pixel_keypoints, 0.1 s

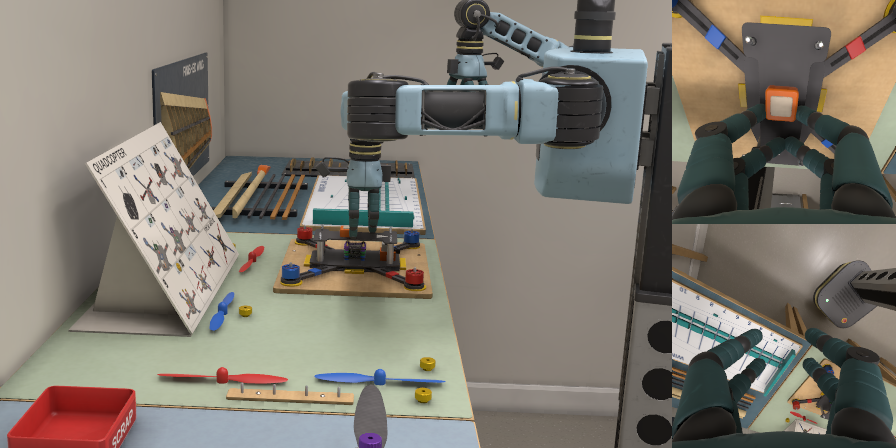R 294 -249 1962, -2 97 26, 45 24 -86, 42, tips 19 -29 131, 19 29 131, -19 29 131, -19 -29 131. L 51 8 1652, -2 97 24, 0 -24 97, 25, tips 18 18 129, 19 -23 132, -19 -5 125, -19 8 126. Base. Camera 509, 2 -97 -26

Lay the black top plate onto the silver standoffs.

R631255500t500499501i500500500m500500500r500500500 L528410500525498501526508498t500503500i500497499m500497500r500503500 B500500500
